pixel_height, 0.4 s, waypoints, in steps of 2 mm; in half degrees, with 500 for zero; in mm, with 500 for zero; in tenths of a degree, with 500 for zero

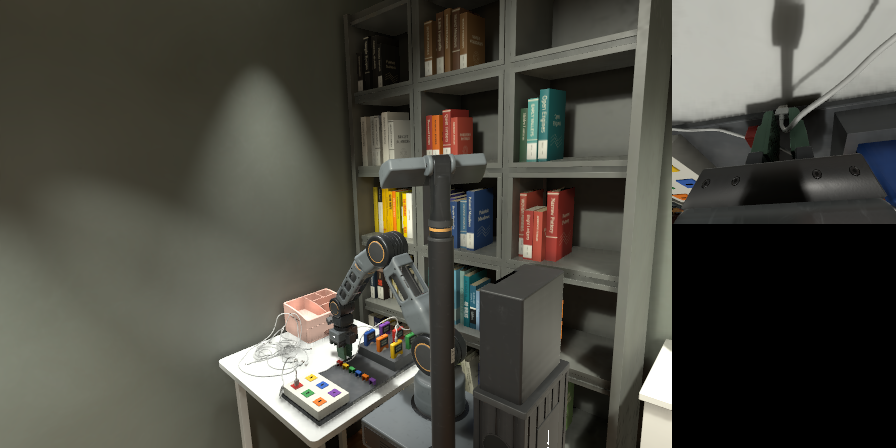R -13 722 1291, 0 100 0, 75 0 66, 15. Base. Camera 762, -1 18 98, 100 6 0

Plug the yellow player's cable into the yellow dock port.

R340350021500500500490 B500500500
